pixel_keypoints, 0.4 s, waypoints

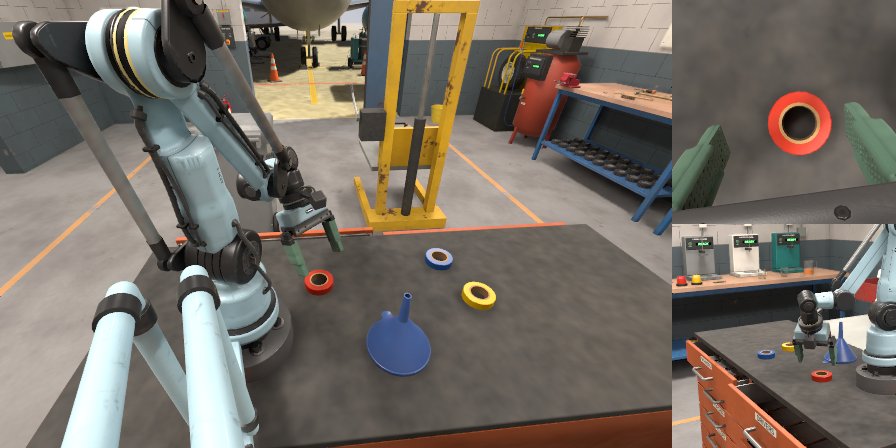R -34 72 628, 33 91 26, -67 42 -61, 94. Camera 484, 0 -82 -57

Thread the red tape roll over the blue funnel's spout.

R449476472485528507457576483
